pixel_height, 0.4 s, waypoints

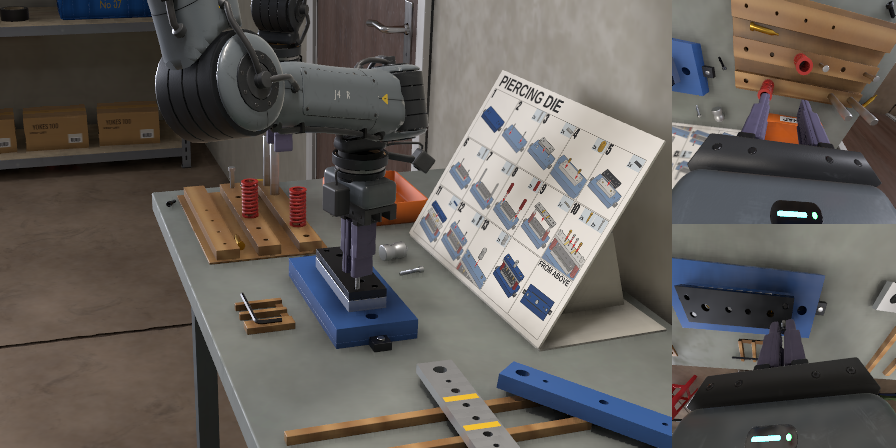R 35 515 1212, 0 100 0, 55 0 -84, 9. L -84 450 1565, 0 100 0, -30 0 96, 40. Base. Camera 605, 0 35 94, 100 -1 0

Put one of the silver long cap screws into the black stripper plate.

R356270080500500500491 L278138155 B500500500
